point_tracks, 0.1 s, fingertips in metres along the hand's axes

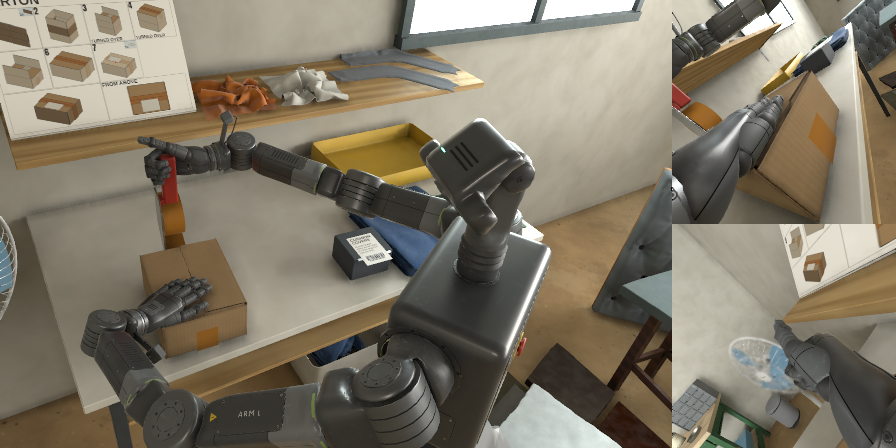R -395 -102 1204, -41 60 -69, -91 -35 23, 0, tips 65 95 79, 22 44 73, 5 42 70, -12 44 73, -30 52 82. L -339 225 1245, 13 50 86, -50 78 -38, 30, tips 53 -104 74, 27 -145 95, 4 -153 101, -18 -145 98, -40 -123 85. Base. Camera 1805, 10 -80 -60
0: (183.2, 146.7, 1.287)
1: (153.7, 176.6, 1.201)
2: (145.9, 173.4, 1.206)
3 thumb: (0.065, 0.095, 0.079)
4 index: (0.022, 0.044, 0.073)
5 middle: (0.005, 0.042, 0.070)
6 ring: (-0.012, 0.044, 0.073)
7 little: (-0.030, 0.052, 0.082)
10: (159.7, 304.5, 1.142)
11: (174.1, 334.9, 1.235)
12: (187.9, 315.6, 1.254)
13 thumb: (0.053, -0.104, 0.074)
14 index: (0.027, -0.145, 0.095)
15 middle: (0.004, -0.153, 0.101)
16 ring: (-0.018, -0.145, 0.098)
17 little: (-0.040, -0.123, 0.085)
base: (0.000, 0.000, 0.000)

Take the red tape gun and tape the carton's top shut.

0: (184.2, 147.8, 1.282)
1: (154.7, 177.8, 1.196)
2: (146.8, 174.7, 1.201)
3 thumb: (0.064, 0.096, 0.079)
4 index: (0.022, 0.044, 0.070)
5 middle: (0.005, 0.042, 0.067)
6 ring: (-0.012, 0.044, 0.070)
7 little: (-0.029, 0.051, 0.080)
10: (159.9, 305.6, 1.144)
11: (174.1, 336.1, 1.236)
12: (187.5, 317.5, 1.255)
13 thumb: (0.051, -0.104, 0.075)
14 index: (0.027, -0.145, 0.096)
15 middle: (0.004, -0.150, 0.106)
16 ring: (-0.019, -0.143, 0.100)
17 little: (-0.040, -0.123, 0.086)
